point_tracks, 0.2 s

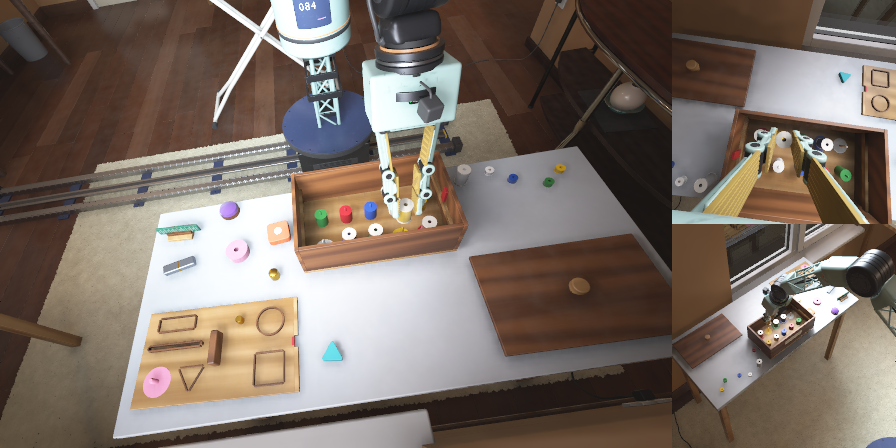R 129 -42 587, 13 74 66, -99 15 3, 28. Camera 1363, -10 -53 -84
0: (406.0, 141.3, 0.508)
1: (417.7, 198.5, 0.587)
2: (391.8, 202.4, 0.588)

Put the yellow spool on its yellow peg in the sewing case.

0: (404.8, 151.1, 0.528)
1: (414.3, 205.2, 0.607)
2: (393.1, 208.4, 0.608)
